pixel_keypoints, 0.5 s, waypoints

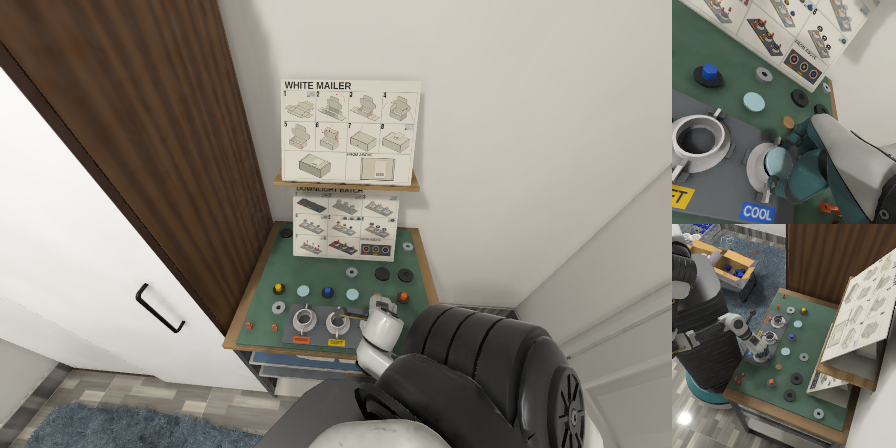R 117 302 704, 0 74 67, 26 -65 72, 25, tips 15 19 124, 15 74 125, 6 45 63, -11 43 56, -22 42 51. Base. Head -43 42. Camera 754, 0 -74 -67

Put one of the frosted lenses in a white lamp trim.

R541612500535654495537629505t500496500i500503500m500500500r500500500l500500500 B500500500
